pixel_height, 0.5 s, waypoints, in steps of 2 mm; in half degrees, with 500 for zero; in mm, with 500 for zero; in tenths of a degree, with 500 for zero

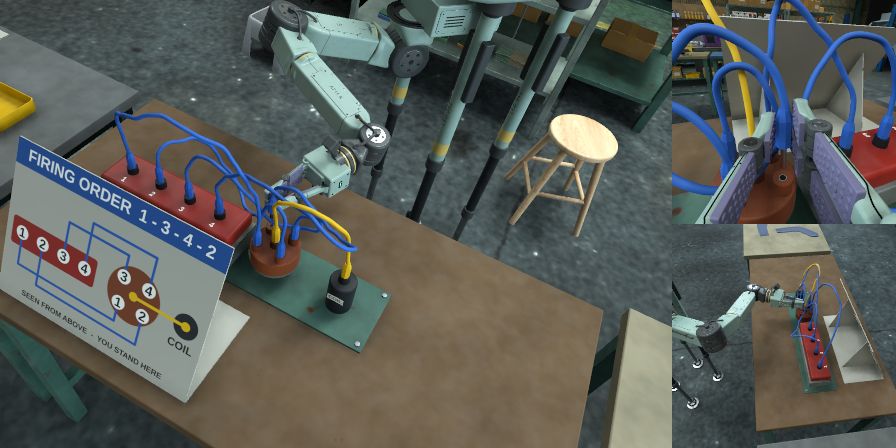R -16 715 654, -74 6 -67, -67 -2 74, 14. Base. Camera 1742, 10 76 64, 99 -13 0

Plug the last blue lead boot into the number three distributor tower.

R276204506499500497486 B500500500
